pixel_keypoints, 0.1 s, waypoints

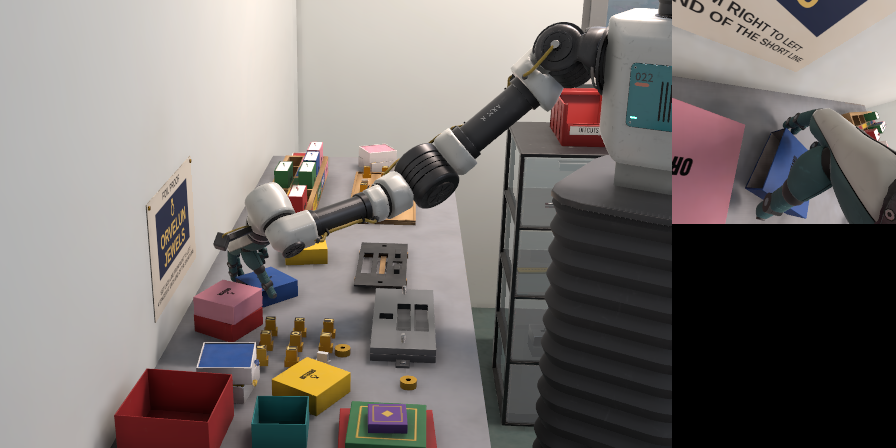R -162 116 1760, 18 86 48, -64 -26 72, 96, tips 15 -12 123, 24 106 124, 7 106 125, -10 40 66, -22 39 59. Base. Camera 738, 0 -94 -34

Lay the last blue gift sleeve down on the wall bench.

R402508501433598502403574498t500509501i500491501m500489500r500500500l500500500 B500500500
